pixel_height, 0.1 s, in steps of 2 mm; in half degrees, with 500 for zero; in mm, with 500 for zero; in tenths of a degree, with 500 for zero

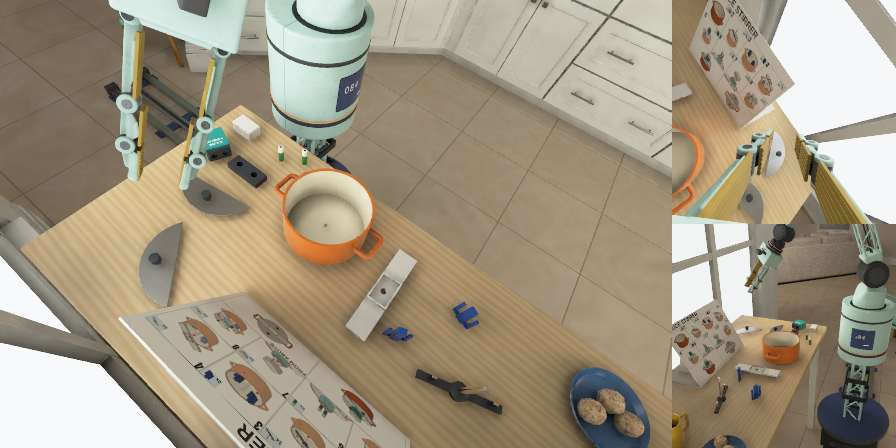R -191 355 281, -27 83 -49, -93 -36 -9, 45. Base. Camera 1539, 10 86 50, 99 -12 0

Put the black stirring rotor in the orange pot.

R164164593500498498500
